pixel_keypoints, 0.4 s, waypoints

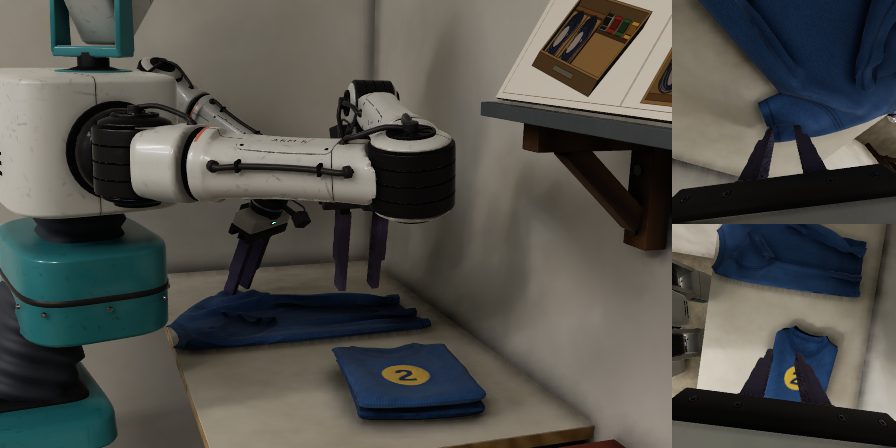R 30 79 1197, -6 93 37, 95 -5 30, 38. L -190 117 1616, -35 86 37, -48 18 -86, 36. Base. Camera 489, 2 -98 -21

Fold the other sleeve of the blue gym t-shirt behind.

R526464500 L420516502393599502409589502
